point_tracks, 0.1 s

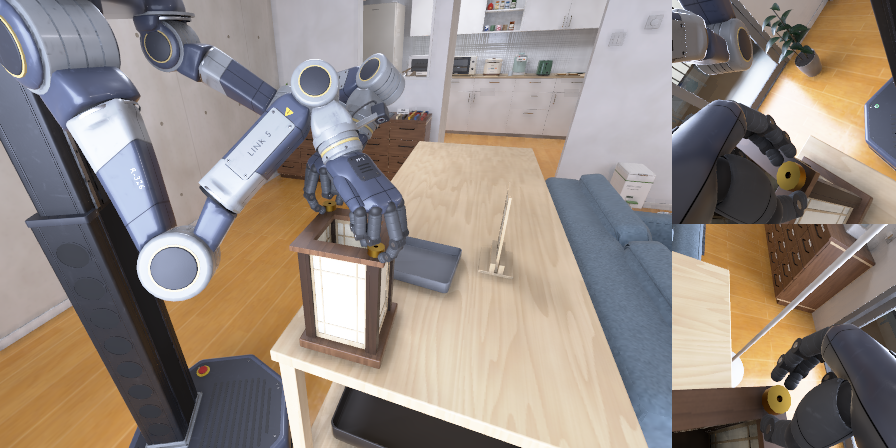R 60 32 490, 4 88 47, 60 36 -71, 32, tips 15 23 124, 24 70 126, 6 70 125, -10 40 66, -22 39 59. L -13 -42 631, 3 88 48, 79 -31 52, 31, tips 15 -23 125, 23 -70 126, 6 -70 125, -10 -40 66, -22 -40 59. Base. Camera 512, -3 -88 -47
0: (377.2, 166.9, 0.433)
1: (363.8, 237.4, 0.508)
2: (387.6, 251.4, 0.471)
3: (0.015, 0.023, 0.124)
4: (0.024, 0.070, 0.126)
5: (0.006, 0.070, 0.125)
6: (-0.010, 0.040, 0.066)
7: (-0.022, 0.039, 0.059)
10: (325.2, 138.7, 0.574)
11: (338.6, 197.5, 0.645)
12: (317.1, 204.9, 0.618)
13: (0.015, -0.023, 0.125)
14: (0.023, -0.070, 0.126)
15: (0.006, -0.070, 0.125)
16: (-0.010, -0.040, 0.066)
17: (-0.022, -0.040, 0.059)
base: (0.000, 0.000, 0.000)

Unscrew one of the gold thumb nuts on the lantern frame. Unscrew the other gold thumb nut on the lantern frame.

0: (377.1, 166.8, 0.433)
1: (366.0, 238.7, 0.504)
2: (385.1, 249.8, 0.475)
3: (0.015, 0.028, 0.124)
4: (0.023, 0.063, 0.125)
5: (0.006, 0.065, 0.125)
6: (-0.010, 0.041, 0.065)
7: (-0.021, 0.039, 0.060)
10: (325.2, 138.7, 0.574)
11: (336.4, 198.3, 0.642)
12: (319.6, 204.0, 0.621)
13: (0.015, -0.029, 0.125)
14: (0.023, -0.063, 0.126)
15: (0.006, -0.065, 0.125)
